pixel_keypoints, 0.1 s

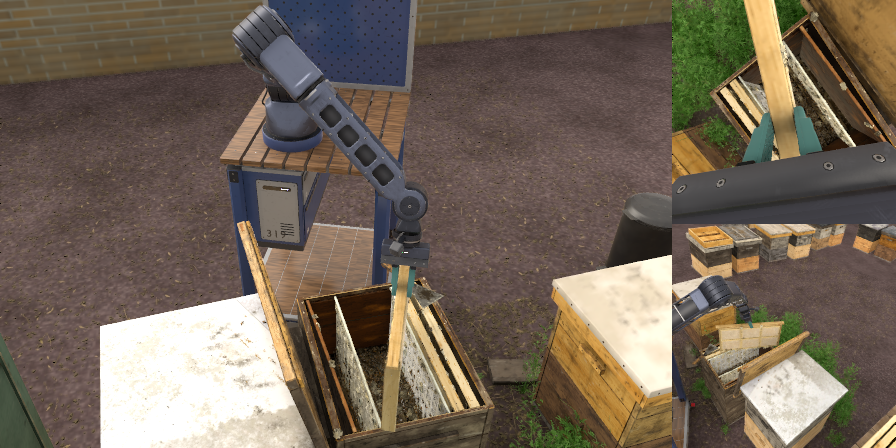R 159 161 1489, -5 95 29, -99 -10 14, 25. Camera 1499, 0 -81 -59

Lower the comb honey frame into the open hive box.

R560511518563579519555580514
